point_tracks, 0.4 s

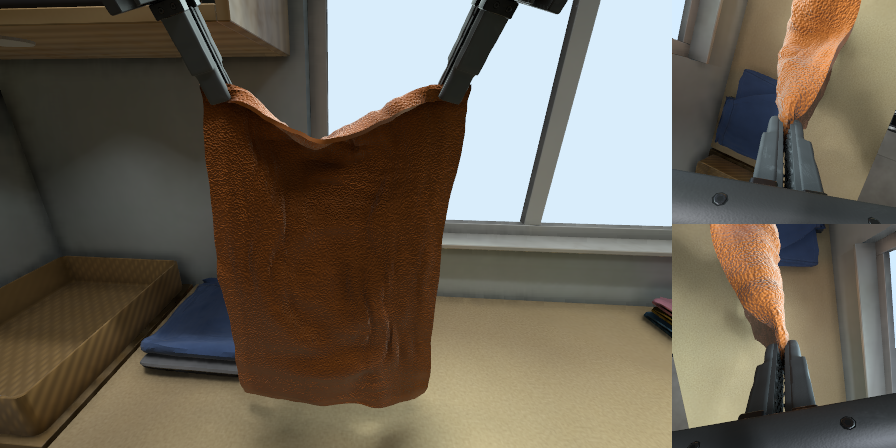R 112 -133 296, -26 72 65, 0 -67 74, 4. L -114 -133 297, 26 72 65, 0 67 -74, 4. Base. Head 0 22. Camera 480, 0 -93 -38
0: (537.0, -85.3, 0.218)
1: (455.1, 89.4, 0.287)
2: (448.1, 81.0, 0.304)
10: (130.6, -83.3, 0.219)
11: (213.0, 90.1, 0.288)
12: (220.1, 81.7, 0.306)
base: (0.000, 0.000, 0.000)
head: (-0.001, 0.384)

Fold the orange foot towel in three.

0: (536.9, -87.2, 0.217)
1: (454.3, 87.6, 0.288)
2: (448.6, 80.6, 0.303)
10: (130.7, -84.6, 0.218)
11: (213.2, 89.0, 0.289)
12: (219.3, 82.0, 0.303)
base: (0.006, 0.000, -0.184)
